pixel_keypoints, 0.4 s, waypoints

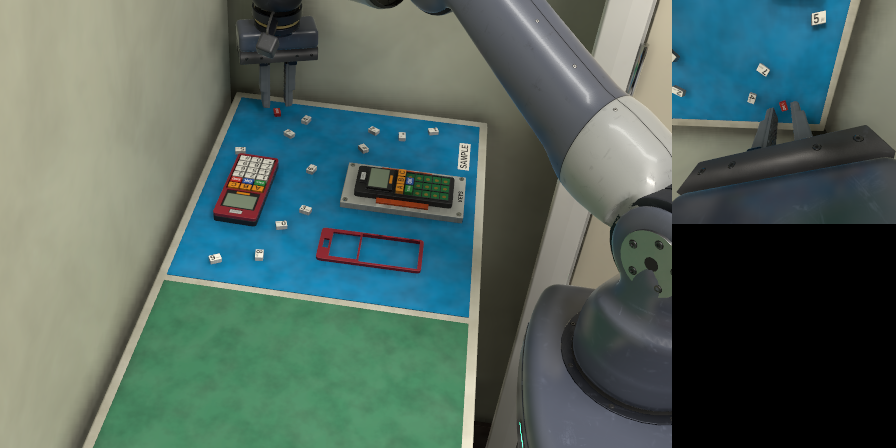R -88 -189 1326, -5 74 67, -98 9 -17, 22. Base. Camera 772, 5 -75 -66

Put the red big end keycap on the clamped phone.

R442217507453320506430323507 B500500500
